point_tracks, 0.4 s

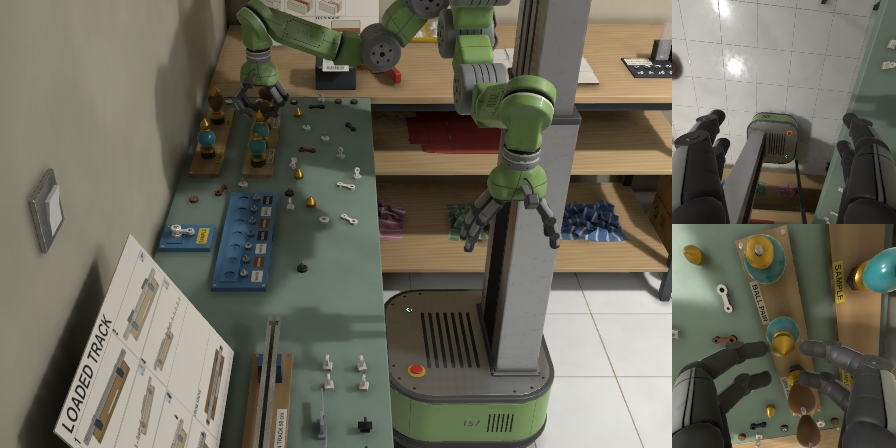R -188 -276 2070, 0 83 56, -97 -13 19, 30, tips 19 -23 131, 18 23 131, -18 22 131, -18 -22 131. L 300 23 1414, 0 83 56, -100 4 -5, 126, tips 18 74 147, 18 -74 147, -18 -74 147, -18 74 147. Base. Camera 1016, -1 -83 -56
0: (258.4, 69.9, 2.003)
1: (270.2, 115.2, 2.065)
2: (251.3, 113.2, 2.074)
3: (0.019, -0.023, 0.131)
4: (0.018, 0.023, 0.131)
5: (-0.018, 0.022, 0.131)
6: (-0.018, -0.022, 0.131)
10: (516.8, 176.6, 1.347)
11: (466.7, 238.2, 1.410)
12: (550.1, 234.8, 1.417)
13: (0.018, 0.074, 0.147)
14: (0.018, -0.074, 0.147)
15: (-0.018, -0.074, 0.147)
16: (-0.018, 0.074, 0.147)
base: (0.000, 0.000, 0.000)

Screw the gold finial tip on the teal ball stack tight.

0: (254.2, 69.9, 2.002)
1: (266.4, 112.9, 2.075)
2: (247.3, 115.5, 2.063)
4: (0.018, 0.022, 0.131)
5: (-0.018, 0.023, 0.131)
10: (516.7, 176.7, 1.347)
11: (466.7, 238.2, 1.410)
12: (550.0, 234.8, 1.417)
